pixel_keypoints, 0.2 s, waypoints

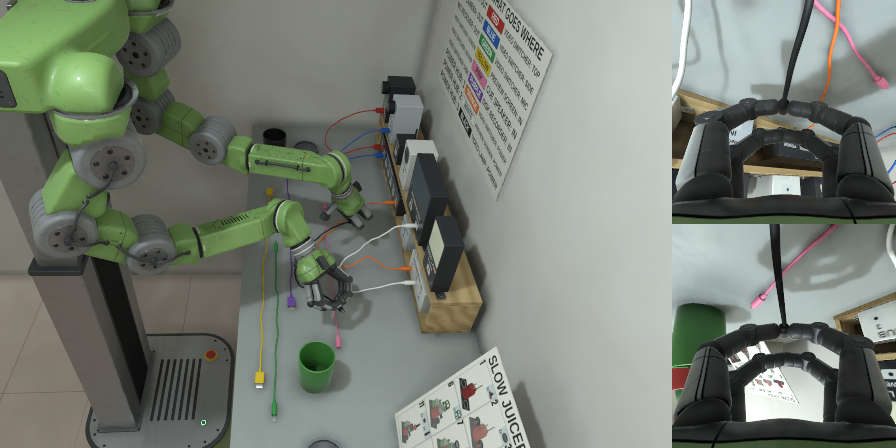R 9 195 1247, 51 84 16, 69 -52 51, 6, tips 19 -10 130, 18 12 130, -18 5 131, -18 -5 131. L 60 -16 1490, 28 47 84, -62 -58 53, 6, tips 18 10 130, 18 -12 131, -18 -5 131, -18 5 131. Base. Camera 1070, 9 -73 -68

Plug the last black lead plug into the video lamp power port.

R483561505511620512516612510t500511492i502481487m500480485r500520486 L509459500519488498523493501t500488492i500519487m500521485r500479485 B500500500
